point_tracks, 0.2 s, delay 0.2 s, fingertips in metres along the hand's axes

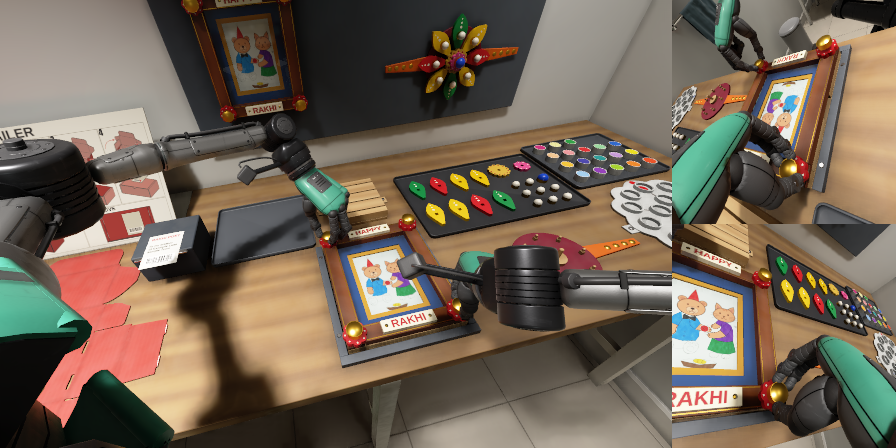R 203 127 466, 7 73 68, 31 -66 68, 17, tips 10 29 123, 24 60 125, 5 61 125, -10 43 56, -22 42 51. L -17 22 604, 8 74 67, -81 -34 48, 17, tips 20 -29 124, 23 -61 126, 5 -61 124, -10 -43 56, -22 -41 51. Base. Head 30 35. Camera 479, -7 -74 -67
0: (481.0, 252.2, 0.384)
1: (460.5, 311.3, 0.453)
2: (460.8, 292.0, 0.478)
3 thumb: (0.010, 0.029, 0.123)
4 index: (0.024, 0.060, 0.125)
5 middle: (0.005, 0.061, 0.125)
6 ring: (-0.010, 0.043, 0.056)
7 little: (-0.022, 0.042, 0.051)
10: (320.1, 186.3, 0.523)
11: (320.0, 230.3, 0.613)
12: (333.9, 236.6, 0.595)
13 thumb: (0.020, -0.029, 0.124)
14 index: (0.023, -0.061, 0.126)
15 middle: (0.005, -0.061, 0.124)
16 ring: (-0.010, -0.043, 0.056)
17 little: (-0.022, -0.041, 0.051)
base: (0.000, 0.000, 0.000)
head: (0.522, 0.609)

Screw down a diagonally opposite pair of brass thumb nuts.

0: (480.5, 250.8, 0.385)
1: (457.3, 304.8, 0.461)
2: (464.2, 296.1, 0.472)
3 thumb: (0.025, 0.057, 0.113)
4 index: (0.021, 0.048, 0.121)
5 middle: (0.006, 0.050, 0.120)
7 little: (-0.021, 0.041, 0.051)
10: (320.7, 186.3, 0.523)
11: (324.7, 230.5, 0.611)
12: (329.2, 236.7, 0.596)
13 thumb: (0.012, -0.057, 0.113)
14 index: (0.021, -0.046, 0.120)
15 middle: (0.006, -0.052, 0.120)
17 little: (-0.021, -0.041, 0.051)
head: (0.522, 0.608)
